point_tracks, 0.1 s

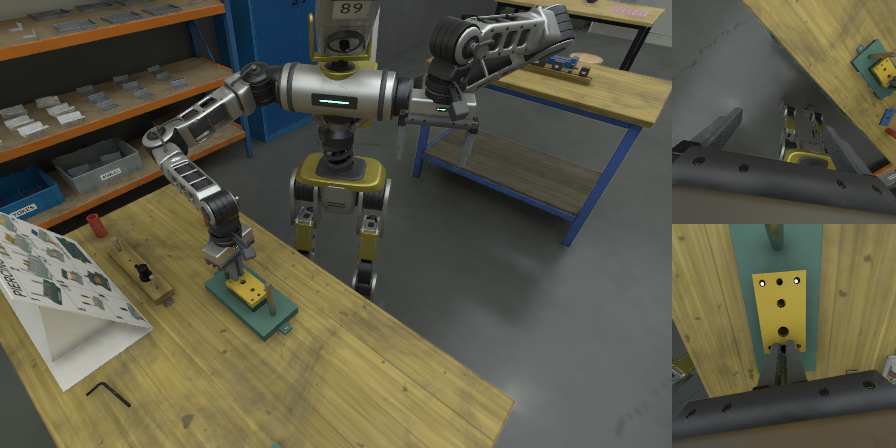R -242 120 912, -1 74 67, -53 56 -63, 8. L 184 -132 728, -1 74 67, -98 -13 13, 110. Base. Camera 776, 1 -74 -67
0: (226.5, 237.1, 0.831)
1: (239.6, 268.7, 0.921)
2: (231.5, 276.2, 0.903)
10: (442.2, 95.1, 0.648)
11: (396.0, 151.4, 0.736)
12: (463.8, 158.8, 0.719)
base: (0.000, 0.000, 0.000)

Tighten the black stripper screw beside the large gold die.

0: (226.5, 236.8, 0.832)
1: (241.2, 266.7, 0.926)
2: (228.8, 278.1, 0.898)
10: (442.1, 95.1, 0.648)
11: (395.9, 151.4, 0.736)
12: (463.8, 158.8, 0.719)
